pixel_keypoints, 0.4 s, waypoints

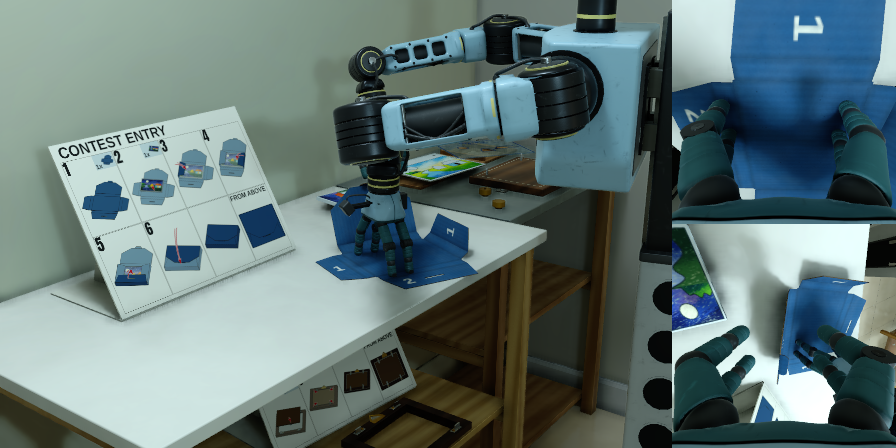R 100 -111 1862, 16 99 2, 52 -7 -85, 68, tips 19 -43 128, 19 42 128, -19 42 127, -19 -42 128. L 90 65 1724, 1 95 31, -46 -27 85, 112, tips 19 65 131, 19 -65 131, -19 -65 131, -19 65 131. Base. Camera 1394, -1 -95 -31

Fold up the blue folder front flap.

R546317475534406479571404486t500499501i500501502m500501502r500499502 L558450462539520463566555481t500480500i500519500m500519500r500481500 B500500500
